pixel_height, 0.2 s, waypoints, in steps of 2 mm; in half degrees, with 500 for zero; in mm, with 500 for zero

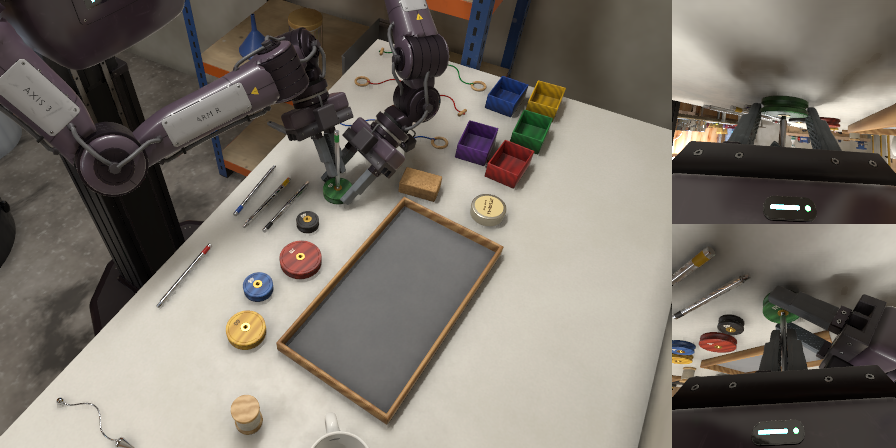R -4 709 722, 32 82 -47, 83 0 56, 7. L 1 752 717, -67 60 -45, 56 0 -83, 54. Camera 1571, 0 77 64, 100 0 0

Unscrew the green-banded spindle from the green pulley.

R334167431500475500493 L338186409500500500490
